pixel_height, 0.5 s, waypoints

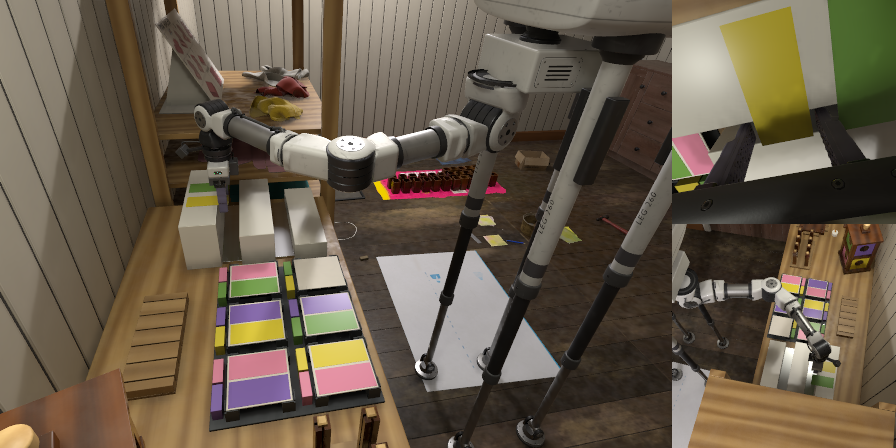R -270 530 895, 0 100 0, -20 0 98, 62. Base. Camera 659, 2 55 83, 100 -4 0

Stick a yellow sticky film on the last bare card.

R222198133500500499483 B500500500
